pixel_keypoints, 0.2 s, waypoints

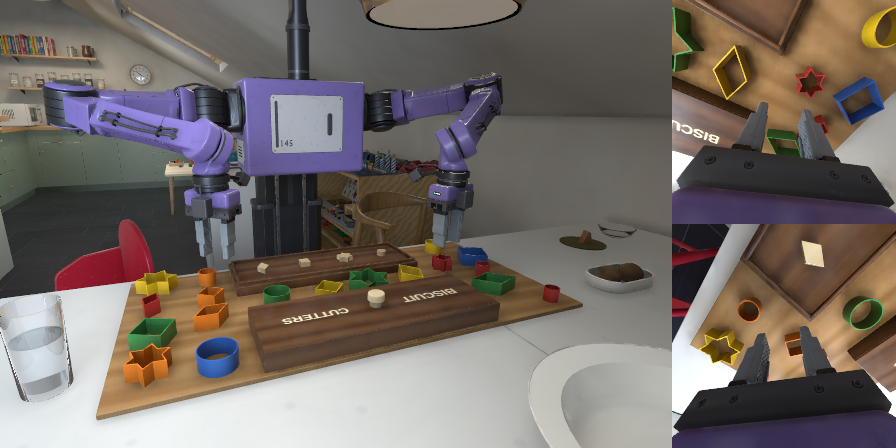R -238 52 782, 0 96 28, 96 8 -28, 41. L 246 32 869, -1 96 28, 78 -17 60, 42. Base. Camera 366, 1 -96 -27

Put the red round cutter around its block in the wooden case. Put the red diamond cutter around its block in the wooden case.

R352455459345542463371549459 L647446458647523463634533454 B500500500
